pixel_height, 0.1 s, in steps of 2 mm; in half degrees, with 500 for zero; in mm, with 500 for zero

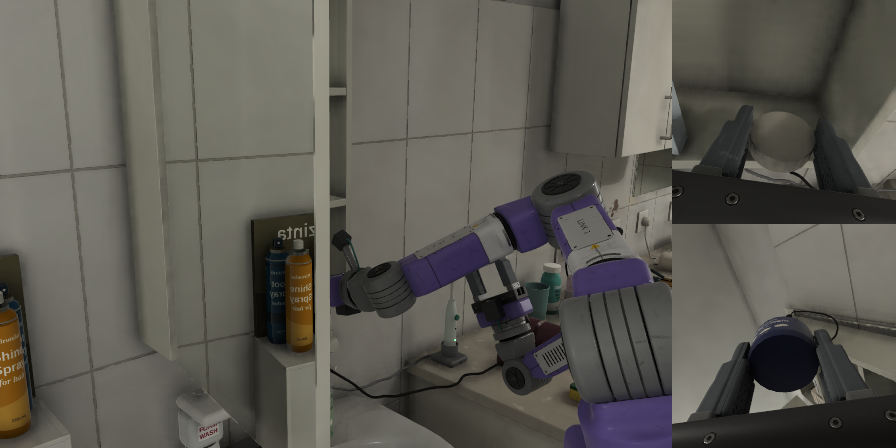R 281 333 1134, -32 -86 39, -68 50 54, 55. L -34 378 1103, -52 26 81, 84 0 54, 55. Camera 1530, 0 23 97, 100 0 0

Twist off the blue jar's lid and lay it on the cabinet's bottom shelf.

R482258599500500500490 L306286572500497500490
